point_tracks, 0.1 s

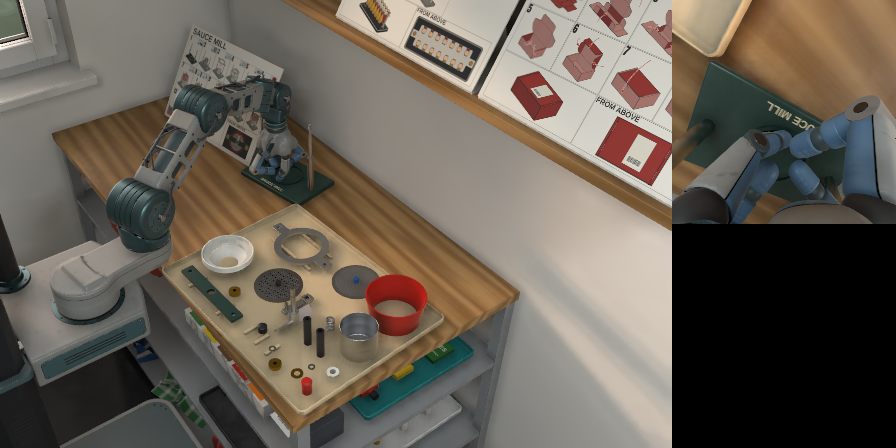R -160 -135 2122, 0 77 64, -54 -54 65, 2, tips 0 0 157, 21 0 124, 0 21 124, -21 0 125. Base. Camera 1263, 1 -78 -63
0: (275.9, 139.1, 2.045)
1: (280.1, 176.9, 2.115)
2: (276.3, 173.0, 2.129)
3: (0.000, 0.000, 0.157)
4: (0.021, 0.000, 0.124)
5: (0.000, 0.021, 0.124)
6: (-0.021, 0.000, 0.125)
base: (0.000, 0.000, 0.000)

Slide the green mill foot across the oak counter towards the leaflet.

0: (276.4, 138.1, 2.053)
1: (280.7, 177.2, 2.117)
2: (275.9, 171.5, 2.139)
3: (0.000, -0.010, 0.162)
